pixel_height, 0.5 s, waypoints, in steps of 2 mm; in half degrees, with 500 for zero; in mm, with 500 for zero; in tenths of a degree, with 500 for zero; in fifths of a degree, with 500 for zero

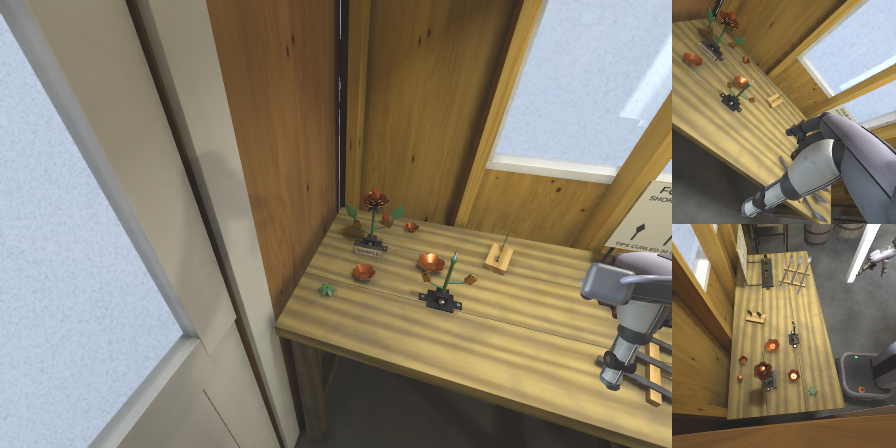R 251 240 156, 0 100 0, 45 0 89, 61, tips 13 -11 103, 13 89 104, 5 36 64, -8 33 57. Base. Head 27 37. Camera 1467, 0 60 80, 100 0 0

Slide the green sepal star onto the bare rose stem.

R598328613500500500499t500500500i500500500m500500499r500501498 B522468552
